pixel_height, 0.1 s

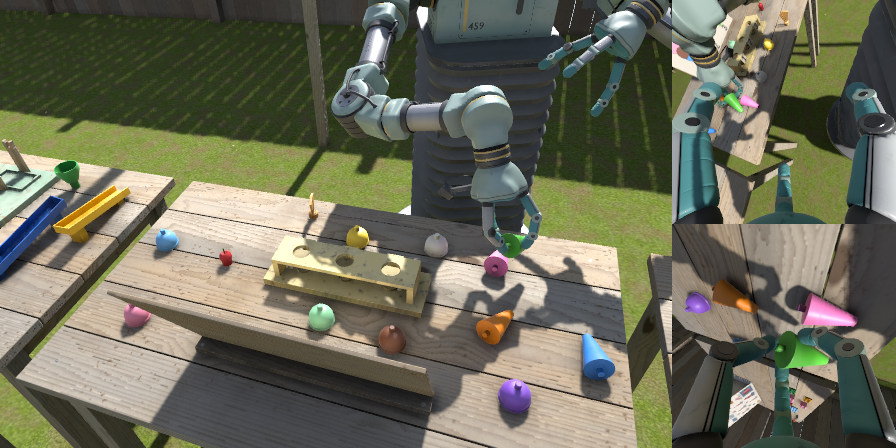R 265 637 643, 19 89 -42, 72 16 67, 33, tips 0 -18 145, 26 11 147, -26 11 147. L 428 464 908, -71 67 -19, -31 -5 95, 142, tips 0 82 147, 71 -41 147, -71 -41 147. Base. Camera 732, -5 66 75, 100 8 0

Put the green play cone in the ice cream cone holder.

R472228125482498516485t500505498i485495495m514496495 L569081268500500500500 B500500500
